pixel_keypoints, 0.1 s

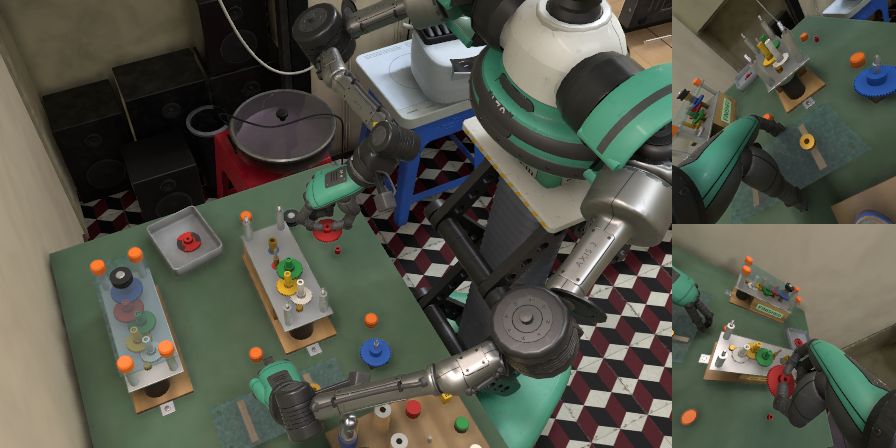R -15 10 1174, -1 64 77, -100 0 -1, 3, tips 18 35 106, 19 60 108, 6 45 62, -10 42 56, -22 42 51. L -78 299 1132, 1 63 78, 42 70 -58, 96, tips 15 12 123, 24 -105 124, 6 -106 125, -10 -40 66, -21 -39 60. Base. Camera 1085, 0 -63 -77

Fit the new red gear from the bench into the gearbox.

R470426487478498489468500487t500504498i501495497m500500500r500500500l501499500 L448714500t500500500i500500500m500500500r500500500l500500500 B500500500
